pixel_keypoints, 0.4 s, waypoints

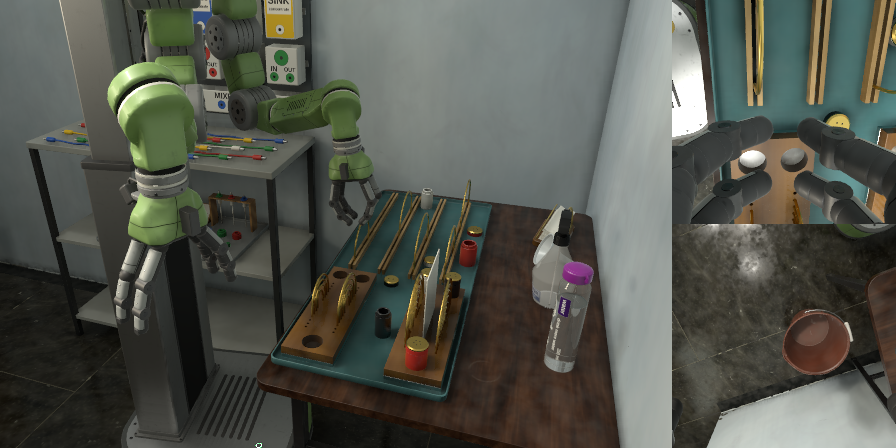R -207 90 766, 0 89 45, 61 -36 70, 126, tips 18 -74 147, 18 74 147, -18 74 147, -18 -74 147. L 48 -17 1272, 15 91 38, 93 0 -36, 13, tips 18 15 146, 18 -15 147, -18 -15 146, -18 15 146. Base. Camera 698, -1 -89 -45

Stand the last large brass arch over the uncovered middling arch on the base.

R332479500i500500500m500500500 L517408556530480556519480553t500500500i500500500m500500500r500500500 B500500500
